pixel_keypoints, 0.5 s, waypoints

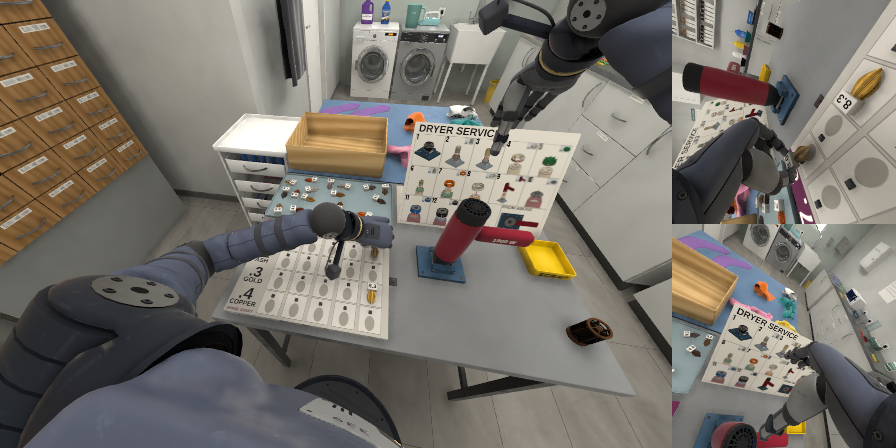R 306 -170 424, 0 66 75, 46 -67 58, 96, tips 15 -12 123, 21 106 124, 4 106 125, -13 107 122, -28 104 102. L 111 53 621, 13 19 97, -99 -8 15, 9, tips 15 -30 124, 16 -64 125, 7 -43 64, -10 -40 58, -21 -41 52. Base. Head 27 49. Camera 548, 0 -66 -75

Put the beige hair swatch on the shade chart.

R703250500 L542516513534528508542529510t502488497i502511497m500498499r500497498l500500499 B500500500 E500500
